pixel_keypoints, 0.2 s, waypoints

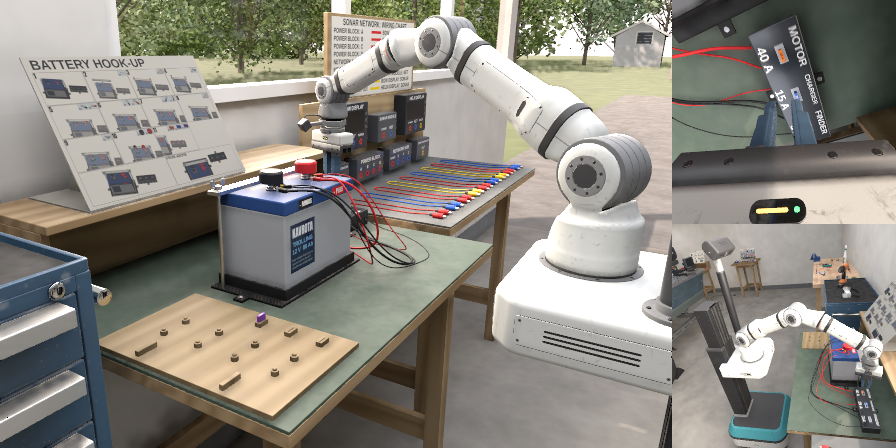R -11 -120 1494, -1 95 30, -67 -23 70, 16. Base. Camera 487, 1 -96 -30

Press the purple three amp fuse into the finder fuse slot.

R492328467495403465488399469 B500500500
